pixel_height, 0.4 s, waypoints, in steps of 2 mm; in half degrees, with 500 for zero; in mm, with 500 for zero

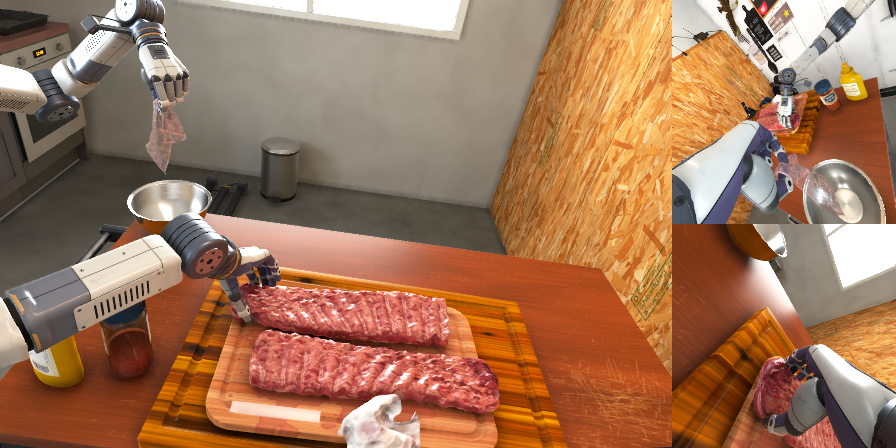R -83 577 605, 37 93 -3, 9 0 100, 70, tips 14 5 124, 21 89 126, 4 91 125, -13 85 121, -27 85 109. L -312 365 893, 11 98 -14, -57 18 80, 0, tips 16 -38 106, 20 -49 108, 7 -46 62, -10 -43 56, -22 -42 51. Camera 1590, 6 55 83, 99 -11 0

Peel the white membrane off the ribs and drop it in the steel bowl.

R253299505500500500485t501512500i500493500m500497500r500499500l500501500 L162115612500500501500t502494496i501506495m500500500r500500500l500500500
